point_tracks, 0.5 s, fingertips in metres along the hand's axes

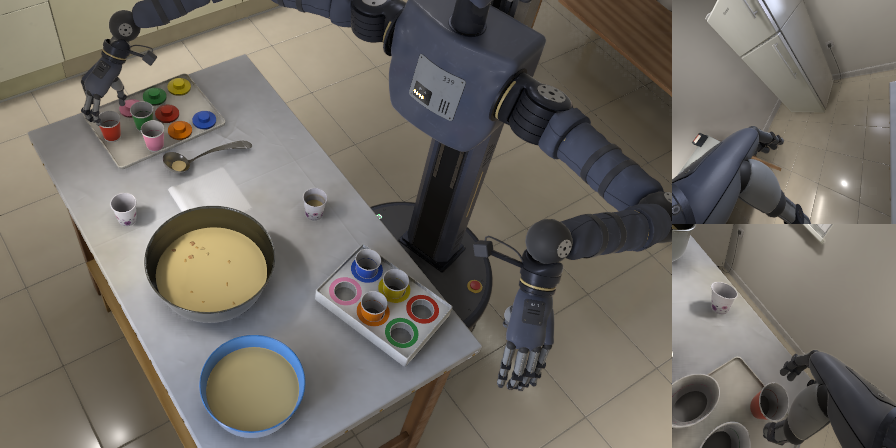R -569 -285 1922, -7 59 80, -62 60 -50, 68, tips 15 5 125, 24 88 125, 7 88 125, -10 40 66, -22 39 60. L 298 223 1338, -8 59 80, 17 -78 60, 96, tips 15 12 123, 21 -106 124, 4 -106 125, -13 -107 122, -28 -104 102. Base. Camera 1522, 8 -59 -80
0: (99.5, 73.7, 1.826)
1: (121.3, 100.2, 1.944)
2: (94.1, 118.9, 1.900)
3 thumb: (0.015, 0.005, 0.125)
4 index: (0.024, 0.088, 0.125)
5 middle: (0.007, 0.088, 0.125)
6 ring: (-0.010, 0.040, 0.066)
7 little: (-0.022, 0.039, 0.060)
10: (524.6, 316.7, 1.242)
11: (506.7, 322.1, 1.373)
12: (504.4, 380.9, 1.304)
13 thumb: (0.015, 0.012, 0.123)
14 index: (0.021, -0.106, 0.124)
15 middle: (0.004, -0.106, 0.125)
16 ring: (-0.013, -0.107, 0.122)
17 little: (-0.028, -0.104, 0.102)
base: (0.000, 0.000, 0.000)

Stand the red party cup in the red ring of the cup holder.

0: (97.3, 73.7, 1.828)
1: (119.1, 100.1, 1.946)
2: (91.7, 118.7, 1.902)
3 thumb: (0.015, 0.004, 0.125)
4 index: (0.024, 0.089, 0.125)
7 little: (-0.021, 0.039, 0.059)
10: (524.8, 316.5, 1.242)
11: (506.9, 321.8, 1.373)
12: (504.6, 380.6, 1.304)
